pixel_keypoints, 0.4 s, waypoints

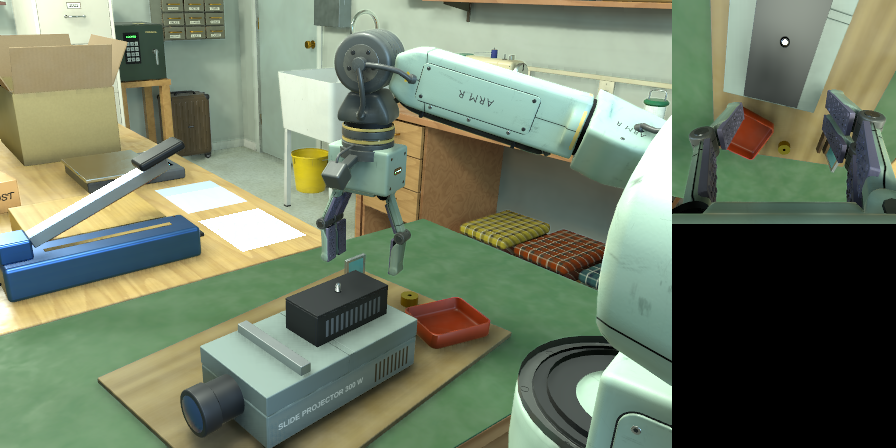R 37 40 782, -1 93 37, -84 -21 50, 80. Base. Camera 471, 2 -93 -36

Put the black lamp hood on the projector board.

R503408425531571413475532443 B500500500
